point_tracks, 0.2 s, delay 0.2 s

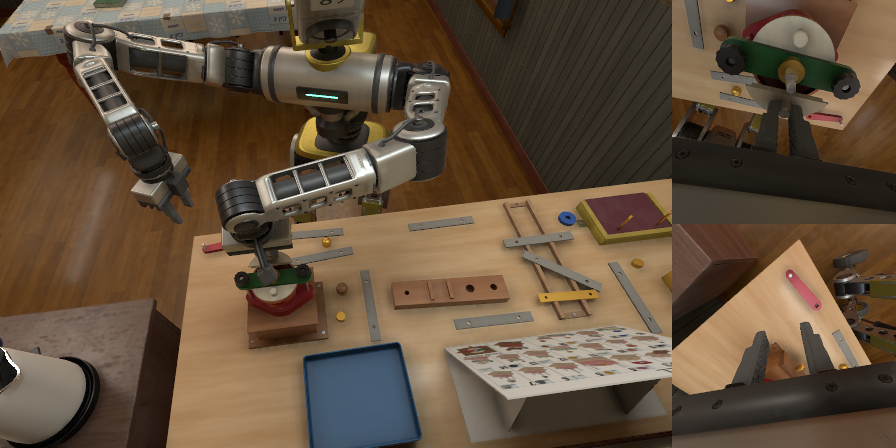R -333 -30 778, 4 57 82, 29 -79 54, 36. L -131 57 699, 2 39 92, -99 12 -3, 12. Base. Camera 827, -4 -57 -82
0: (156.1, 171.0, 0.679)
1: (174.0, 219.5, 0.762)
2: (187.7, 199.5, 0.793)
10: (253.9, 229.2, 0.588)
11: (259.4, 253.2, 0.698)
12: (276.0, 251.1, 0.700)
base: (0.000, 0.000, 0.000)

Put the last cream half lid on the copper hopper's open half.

0: (156.0, 171.0, 0.679)
1: (174.0, 219.5, 0.762)
2: (187.6, 199.4, 0.793)
10: (255.2, 231.6, 0.594)
11: (263.5, 254.7, 0.704)
12: (273.8, 253.4, 0.705)
